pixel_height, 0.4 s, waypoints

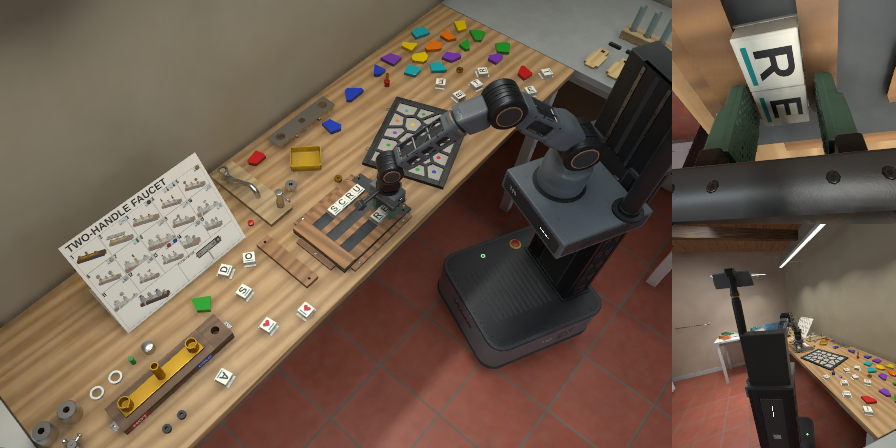R 133 1388 1026, 0 100 0, -73 0 69, 45. Base. Camera 1419, -1 82 57, 100 1 0

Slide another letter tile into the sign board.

R385205044500500500499 B500500500
